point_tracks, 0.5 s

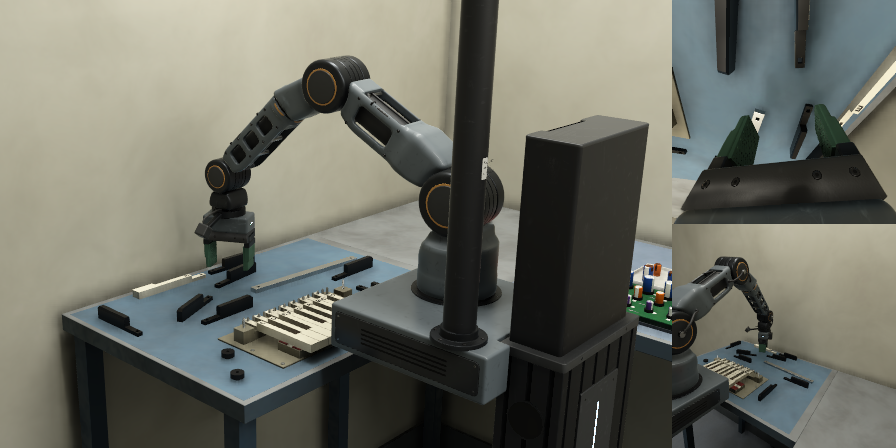R -222 77 1940, -1 95 30, -97 -8 22, 70. Base. Camera 735, 2 -95 -30
0: (227.7, 204.7, 1.904)
1: (249.3, 261.7, 1.930)
2: (208.6, 257.8, 1.949)
base: (0.000, 0.000, 0.000)

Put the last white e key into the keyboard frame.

0: (180.0, 210.3, 1.934)
1: (196.4, 269.3, 1.945)
2: (166.8, 259.7, 1.996)
